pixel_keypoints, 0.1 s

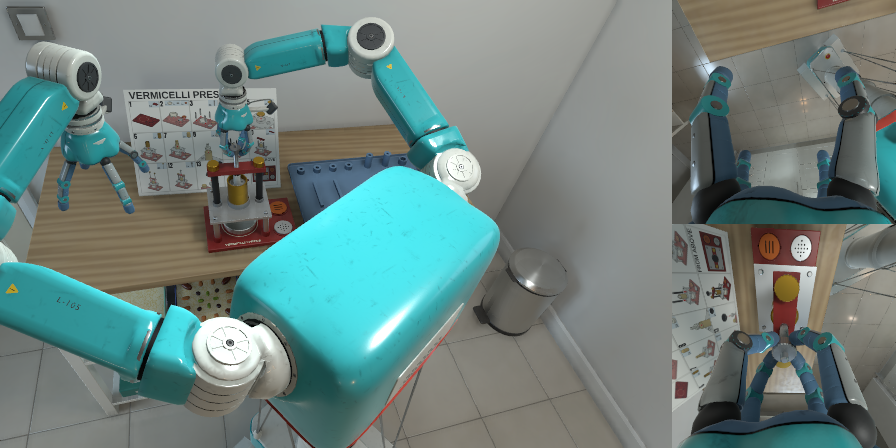R -244 -183 1071, -13 68 72, -46 61 -65, 20, tips 0 -16 123, 17 0 123, 0 17 123, -17 0 124. L -401 -68 769, -11 67 73, 67 -49 56, 126, tips 0 73 123, 73 0 123, 0 -73 123, -73 0 123. Base. Camera 973, 12 -67 -73

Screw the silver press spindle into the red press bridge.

R397323502404385496394390509t500501500i499500500m500499500r501500500 L250355501 B500500500
